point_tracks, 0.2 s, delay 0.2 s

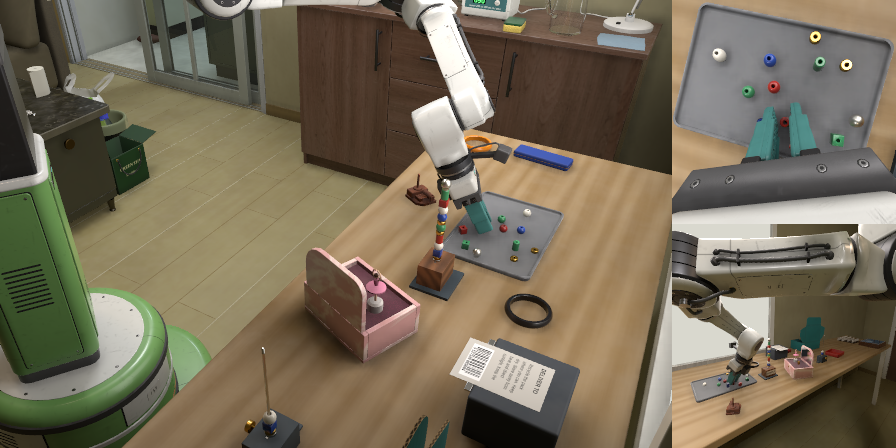R 281 -3 1122, 48 76 44, -14 55 -82, 18. Base. Camera 1413, 0 -83 -56
0: (457.8, 170.9, 1.069)
1: (481.3, 215.8, 1.137)
2: (482.7, 226.8, 1.106)
base: (0.000, 0.000, 0.000)

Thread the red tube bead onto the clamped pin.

0: (457.8, 172.1, 1.072)
1: (481.5, 218.3, 1.135)
2: (482.4, 226.7, 1.112)
